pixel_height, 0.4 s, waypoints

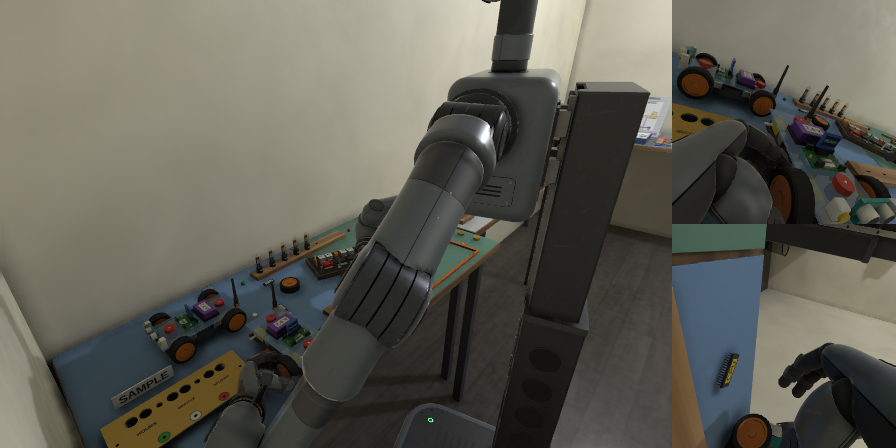R 30 557 750, -64 44 -64, 72 2 -70, 74, tips 17 1 124, 28 92 125, 6 92 124, -13 40 67. L -128 593 564, 61 46 65, 73 -1 -68, 52, tips 13 -8 123, 26 -77 124, 6 -77 124, -14 -43 56. Base. Camera 632, -1 42 91, 100 4 0

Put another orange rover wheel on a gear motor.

R355297075500500500501t500499500i500499500r500500500 L286367038501501500485t505472497i499511498m500509498r500500500 B500500500
